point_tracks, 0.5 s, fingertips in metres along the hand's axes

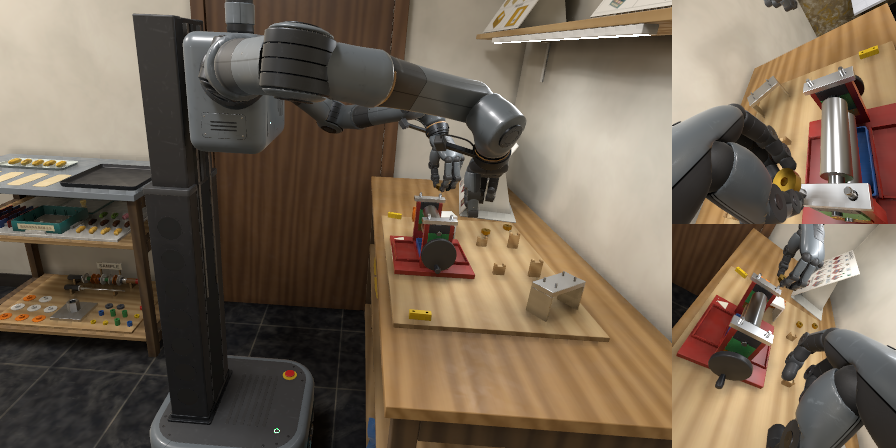R 276 -24 894, -4 93 37, 31 -35 88, 28, tips 18 16 108, 27 77 109, 6 44 75, -13 40 66. L 289 -109 1210, -4 93 37, -47 -34 81, 18, tips 17 -29 123, 25 -64 124, 6 -64 124, -13 -42 57. Base. Camera 1283, 4 -93 -37
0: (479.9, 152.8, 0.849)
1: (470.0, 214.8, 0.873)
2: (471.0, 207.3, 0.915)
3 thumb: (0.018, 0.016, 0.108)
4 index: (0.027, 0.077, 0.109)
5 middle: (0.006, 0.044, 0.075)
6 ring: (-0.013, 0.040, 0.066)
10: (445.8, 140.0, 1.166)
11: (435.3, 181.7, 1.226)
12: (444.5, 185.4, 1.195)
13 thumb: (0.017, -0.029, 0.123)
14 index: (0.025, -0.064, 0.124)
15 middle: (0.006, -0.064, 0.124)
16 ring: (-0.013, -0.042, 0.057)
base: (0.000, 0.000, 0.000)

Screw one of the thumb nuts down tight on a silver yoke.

0: (479.9, 152.7, 0.849)
1: (470.0, 214.8, 0.873)
2: (471.0, 207.3, 0.915)
3 thumb: (0.017, 0.017, 0.108)
4 index: (0.026, 0.076, 0.109)
6 ring: (-0.013, 0.040, 0.067)
10: (445.7, 141.4, 1.170)
11: (437.1, 183.8, 1.222)
12: (442.6, 186.0, 1.203)
13 thumb: (0.021, -0.060, 0.111)
14 index: (0.024, -0.048, 0.119)
15 middle: (0.006, -0.050, 0.117)
